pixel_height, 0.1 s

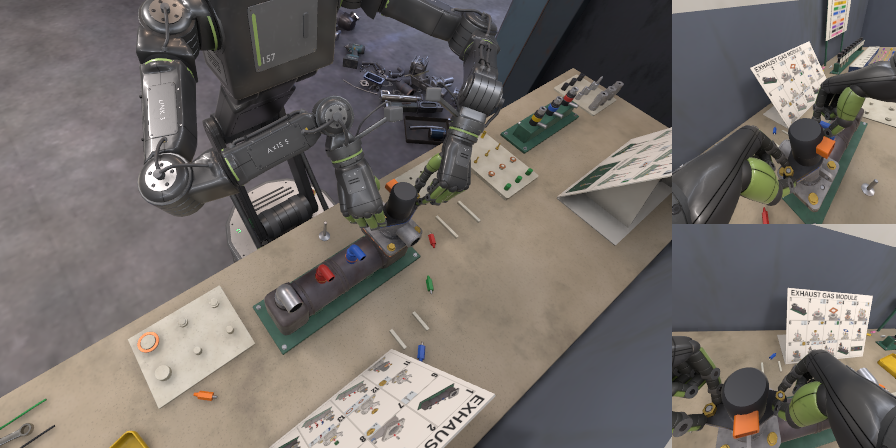R 128 607 397, 43 90 5, 10 1 -99, 4, tips 15 33 125, 15 60 126, 6 44 75, -10 40 66, -21 39 59. L 212 608 455, -43 90 -4, -10 0 99, 4, tips 15 -33 125, 15 -61 126, 7 -43 74, -9 -40 65, -21 -39 60. Base. Camera 821, 5 85 53, 100 -6 0

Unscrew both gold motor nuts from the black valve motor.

R381216214500484500497t500507497i501493497m500500497r500500497l501500498 L417194212500483500496t501493498i502510497m500500497r500500498l500500497
